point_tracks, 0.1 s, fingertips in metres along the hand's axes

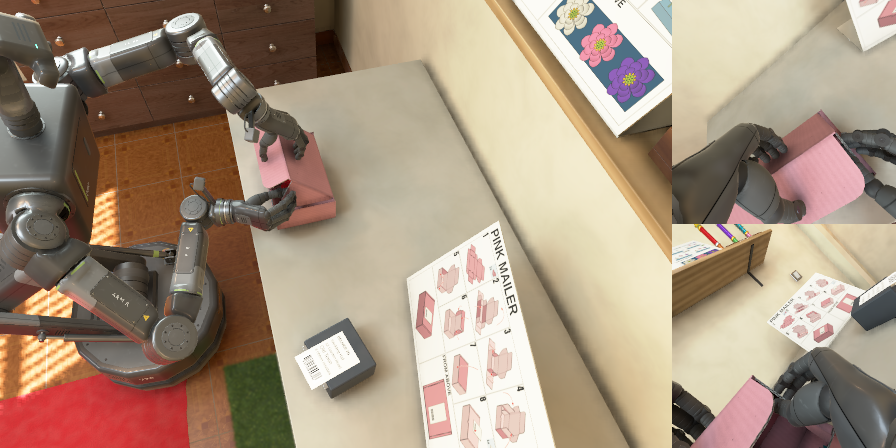R -113 -71 1152, 80 -51 32, 60 60 -53, 3, tips 15 38 125, 21 56 125, 4 55 126, -13 52 122, -27 51 109. L -131 -165 1167, -14 55 82, -96 14 -26, 65, tips 15 -6 124, 21 -87 125, 4 -87 125, -13 -87 122, -27 -88 110. Base. Camera 1878, 1 -53 -85
0: (244.4, 218.6, 1.113)
1: (285.2, 190.5, 1.158)
2: (290.3, 195.9, 1.146)
3 thumb: (0.015, 0.038, 0.125)
4 index: (0.021, 0.056, 0.125)
5 middle: (0.004, 0.055, 0.126)
6 ring: (-0.013, 0.052, 0.122)
7 little: (-0.027, 0.051, 0.109)
10: (283.3, 118.2, 1.068)
11: (263.0, 156.3, 1.156)
12: (297.9, 152.7, 1.178)
13 thumb: (0.015, -0.006, 0.124)
14 index: (0.021, -0.087, 0.125)
15 middle: (0.004, -0.087, 0.125)
16 ring: (-0.013, -0.087, 0.122)
17 little: (-0.027, -0.088, 0.110)
base: (0.000, 0.000, 0.000)

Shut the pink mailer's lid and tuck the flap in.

0: (237.0, 220.5, 1.109)
1: (277.9, 191.9, 1.155)
2: (283.6, 198.0, 1.141)
3 thumb: (0.015, 0.036, 0.125)
4 index: (0.021, 0.059, 0.125)
5 middle: (0.004, 0.057, 0.126)
6 ring: (-0.013, 0.054, 0.122)
7 little: (-0.027, 0.053, 0.109)
10: (283.1, 119.4, 1.071)
11: (263.0, 157.2, 1.159)
12: (297.4, 153.7, 1.181)
13 thumb: (0.015, -0.006, 0.125)
17 little: (-0.028, -0.089, 0.109)
